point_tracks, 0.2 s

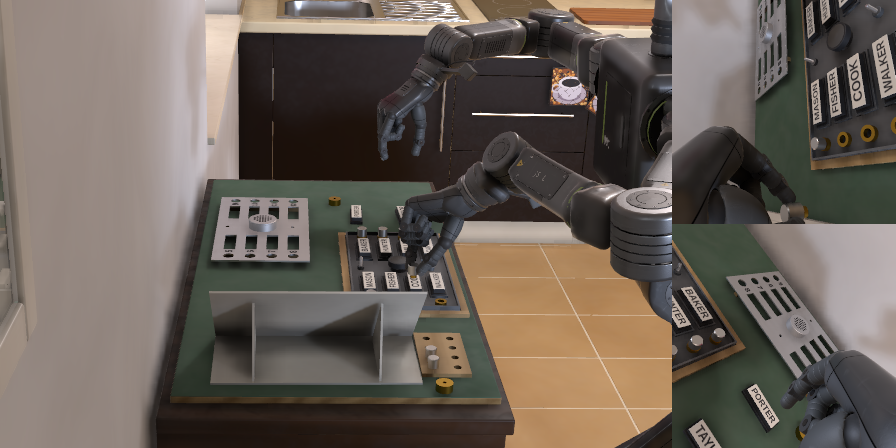R 123 -141 2161, -3 93 37, -89 14 -43, 35, tips 15 12 125, 15 81 126, 6 44 74, -10 40 66, -21 39 59. L 123 60 1711, -42 91 3, 60 31 -74, 4, tips 15 -33 124, 16 -59 126, 6 -44 67, -10 -40 58, -21 -40 53. Base. Camera 804, 3 -93 -37
0: (402.3, 89.6, 2.118)
1: (411.2, 148.6, 2.173)
2: (386.6, 151.8, 2.150)
3: (0.015, 0.012, 0.125)
4: (0.015, 0.081, 0.126)
5: (0.006, 0.044, 0.074)
6: (-0.010, 0.040, 0.066)
7: (-0.021, 0.039, 0.059)
10: (449.0, 191.3, 1.707)
11: (420.5, 265.1, 1.702)
12: (410.5, 260.0, 1.720)
13: (0.015, -0.033, 0.124)
14: (0.016, -0.059, 0.126)
15: (0.006, -0.044, 0.067)
16: (-0.010, -0.040, 0.058)
17: (-0.021, -0.040, 0.053)
base: (0.000, 0.000, 0.000)

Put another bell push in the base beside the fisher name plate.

0: (401.5, 89.8, 2.119)
1: (410.4, 148.7, 2.174)
2: (385.9, 151.9, 2.151)
10: (432.1, 193.3, 1.770)
11: (405.0, 264.6, 1.765)
12: (396.5, 260.4, 1.779)
13: (0.016, -0.045, 0.120)
14: (0.017, -0.048, 0.122)
15: (0.006, -0.044, 0.064)
16: (-0.010, -0.041, 0.057)
17: (-0.021, -0.041, 0.051)
